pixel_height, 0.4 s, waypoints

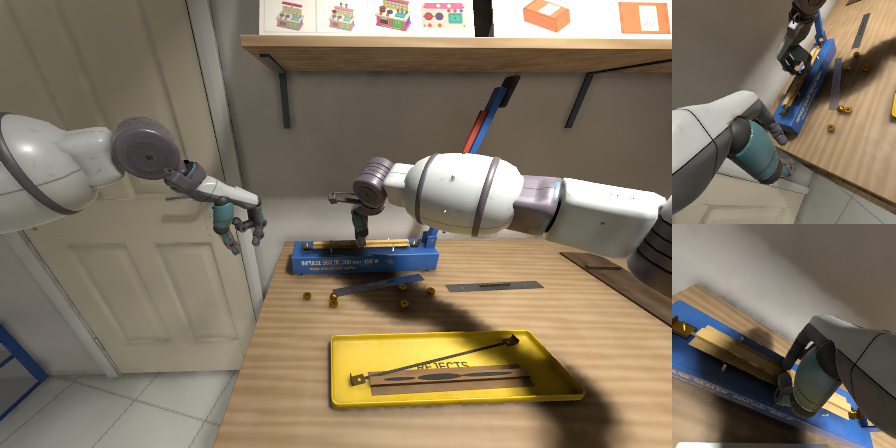R 75 359 609, 3 100 -2, 1 2 100, 0, tips 25 43 134, 27 72 135, 9 56 79. L -212 269 454, 0 100 0, -63 0 -78, 14, tips 21 -34 153, 23 -83 154, 8 -54 93. Base. Head 14 26. Camera 448, 0 44 90, 100 0 0

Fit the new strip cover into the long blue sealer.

R359244079500500500499t501507497i501493497m500500500 L245242179t500500500i500500500m500500500 B500500500
